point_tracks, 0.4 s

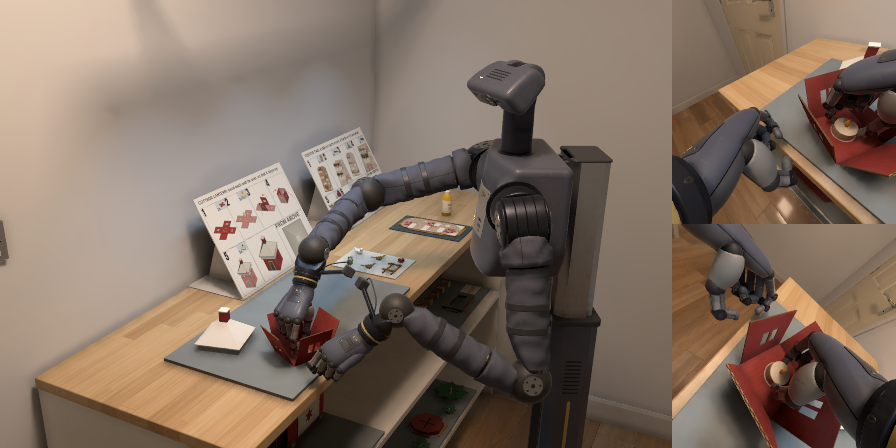R -84 281 1743, 0 94 35, -44 31 -84, 19, tips 15 23 124, 15 70 125, 6 45 63, -10 43 56, -22 42 51. L -20 320 1658, -27 67 70, 84 -20 51, 18, tips 17 -24 107, 17 -70 107, 6 -43 74, -10 -40 66, -21 -39 60. Camera 903, 0 -94 -35
0: (297.7, 297.3, 1.702)
1: (302.7, 340.2, 1.760)
2: (294.6, 347.8, 1.727)
3: (0.015, 0.023, 0.124)
4: (0.015, 0.070, 0.125)
5: (0.006, 0.045, 0.063)
6: (-0.010, 0.043, 0.056)
7: (-0.022, 0.042, 0.051)
10: (340.7, 337.5, 1.574)
11: (333.2, 365.4, 1.668)
12: (318.6, 370.4, 1.648)
13: (0.017, -0.024, 0.107)
14: (0.017, -0.070, 0.107)
15: (0.006, -0.043, 0.074)
16: (-0.010, -0.040, 0.066)
17: (-0.021, -0.039, 0.060)

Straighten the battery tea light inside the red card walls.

0: (297.6, 297.8, 1.702)
1: (303.4, 340.0, 1.763)
2: (293.9, 348.9, 1.724)
3: (0.015, 0.018, 0.124)
4: (0.015, 0.075, 0.125)
7: (-0.021, 0.041, 0.052)
10: (340.6, 337.6, 1.574)
11: (333.1, 365.4, 1.668)
12: (318.5, 370.5, 1.648)
13: (0.017, -0.023, 0.107)
14: (0.017, -0.071, 0.108)
15: (0.006, -0.044, 0.074)
